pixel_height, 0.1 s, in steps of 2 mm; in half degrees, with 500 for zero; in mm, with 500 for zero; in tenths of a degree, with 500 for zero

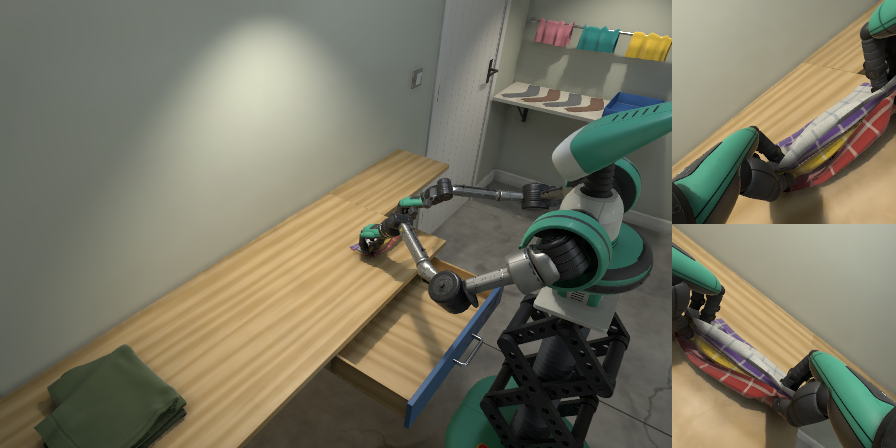R 262 1018 1526, -17 99 1, -83 -15 53, 1, tips 16 36 125, 20 53 126, 4 52 125, -13 48 123, -27 49 109. L 142 1036 1395, -3 99 12, 73 10 -68, 2, tips 13 -38 124, 22 -52 126, 4 -59 123, -12 -50 122, -28 -52 110. Base. Camera 1924, 1 56 83, 100 -1 0

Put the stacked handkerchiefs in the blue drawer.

R402223453500500500499t503529486i499481492m500493497r500498499l500500500 L373245449503500502498t505471487i497519492m500503500r500500500l500500500 B500500500
